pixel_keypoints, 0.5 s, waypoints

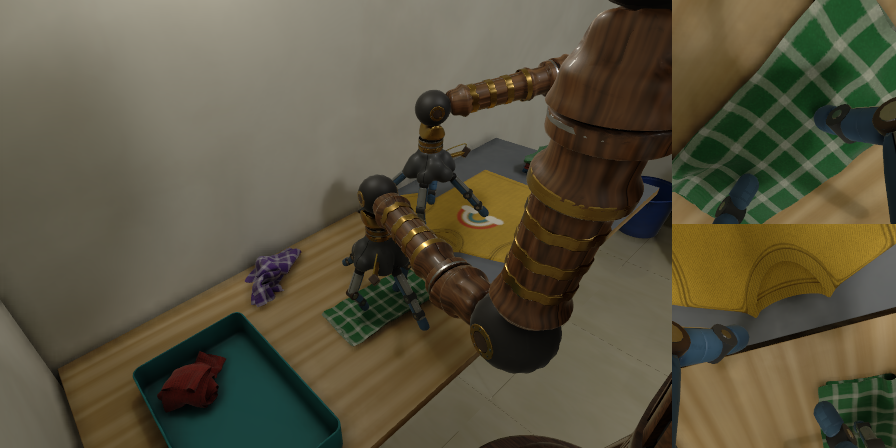R 244 -38 1178, 7 82 57, -37 56 -75, 90, tips 0 -55 179, 146 0 158, 0 55 179, -145 0 158. L 109 171 1061, 8 82 56, -82 38 -43, 78, tips 0 49 179, 146 0 158, 0 -49 179, -142 0 161. Base. Camera 778, -8 -82 -57

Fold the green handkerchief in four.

R591418500t500500500i500500500m500500500r499500499 L542553507530621509558597505t500499500i500500500m500508500r496500497 B500500500
